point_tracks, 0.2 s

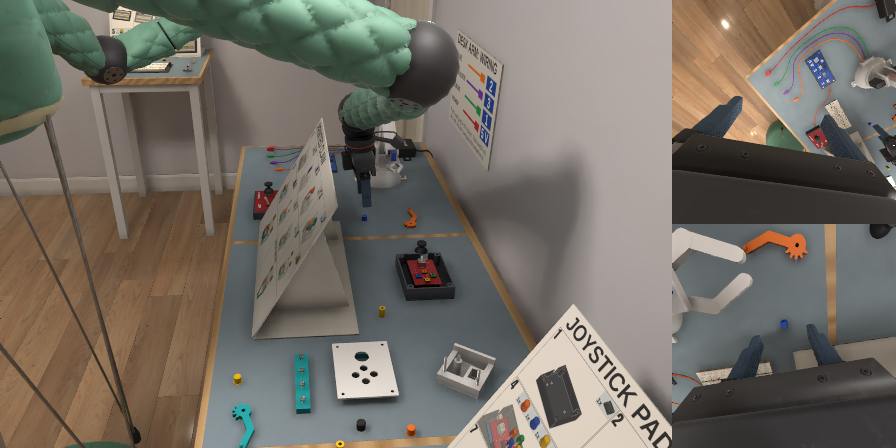R 68 -69 1416, 9 86 50, 12 49 -87, 62. L -149 -486 1646, 0 86 50, 70 36 -62, 110. Base. Camera 1503, 0 -87 -49
0: (359.8, 147.6, 1.356)
1: (360.7, 186.7, 1.452)
2: (366.2, 202.0, 1.381)
10: (278.9, 1.9, 1.586)
11: (296.7, 51.6, 1.606)
12: (266.3, 43.5, 1.686)
base: (0.000, 0.000, 0.000)

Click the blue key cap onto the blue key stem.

0: (359.0, 153.8, 1.364)
1: (360.1, 192.3, 1.460)
2: (365.7, 207.8, 1.389)
10: (278.9, 1.8, 1.585)
11: (296.6, 51.6, 1.606)
12: (266.3, 43.4, 1.686)
